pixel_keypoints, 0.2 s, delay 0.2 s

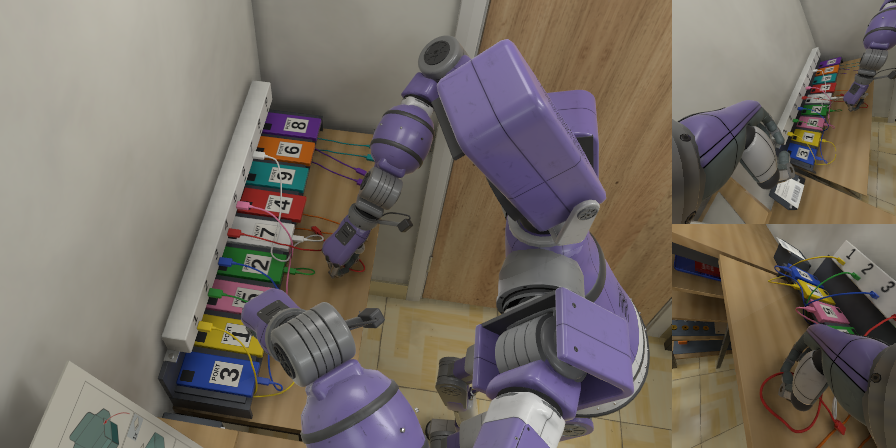R 20 102 1394, 2 56 83, -79 52 -33, 0, tips 14 40 105, 20 48 107, 7 45 63, -10 43 55. L -72 161 884, 0 58 82, 58 67 -47, 5, tips 17 -32 106, 18 -62 108, 6 -43 74, -10 -41 66. Base. Camera 2078, 0 -58 -82

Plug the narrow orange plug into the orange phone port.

R511522462513563467509573464t504506497i501495497m500500500r500499501 L441610500t500500501i500500499m500500500r500500500 B500500500
